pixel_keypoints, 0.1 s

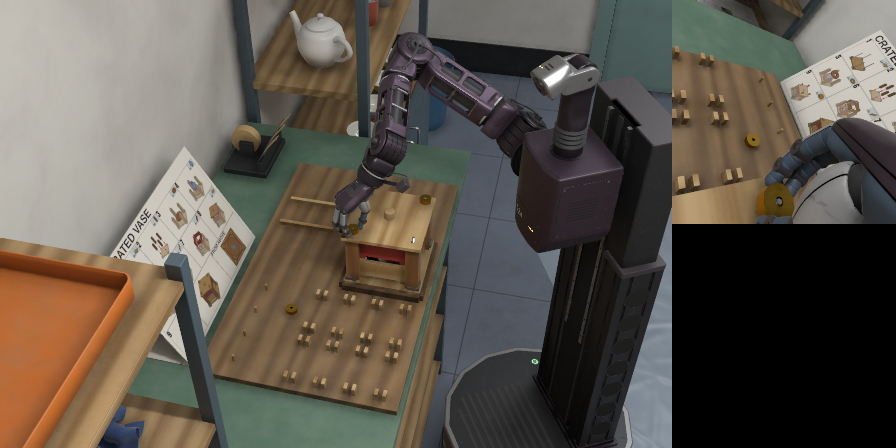R 38 8 1904, 5 74 67, -90 32 -29, 19, tips 13 24 104, 21 55 106, 5 56 105, -8 34 48, -18 34 44. Base. Camera 1468, -4 -74 -67

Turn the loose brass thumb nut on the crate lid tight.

R514442500521505496510504503t502513496i498492498m500495498r499501499l500501499 B500500500
